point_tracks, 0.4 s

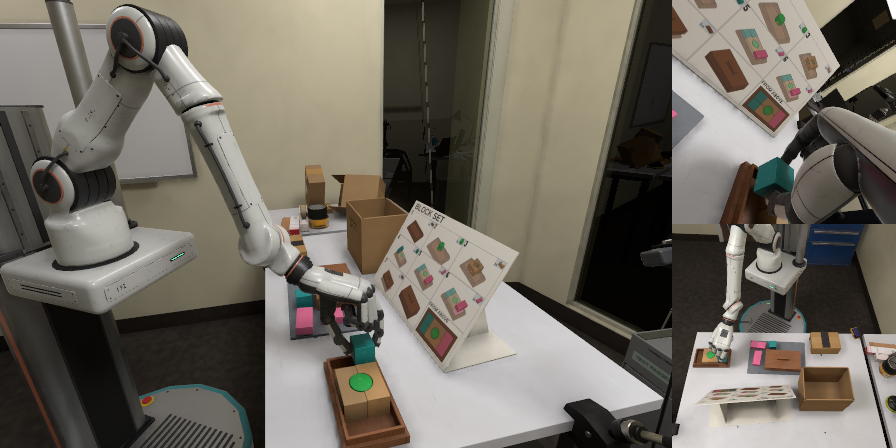R 53 251 700, 27 96 6, 96 -27 -2, 23, tips 22 36 176, 22 97 177, 9 64 89, -14 60 80, -31 59 72. Camera 1295, -4 -94 -34
0: (345.0, 287.5, 0.693)
1: (350.2, 343.8, 0.701)
2: (369.8, 338.5, 0.700)
3: (0.022, 0.036, 0.176)
4: (0.022, 0.097, 0.177)
5: (0.009, 0.064, 0.089)
6: (-0.014, 0.060, 0.080)
7: (-0.031, 0.059, 0.072)

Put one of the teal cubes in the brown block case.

0: (345.4, 292.0, 0.691)
1: (354.1, 347.4, 0.699)
2: (366.9, 343.9, 0.699)
3: (0.023, 0.052, 0.172)
4: (0.024, 0.082, 0.173)
5: (0.009, 0.063, 0.090)
7: (-0.030, 0.059, 0.073)
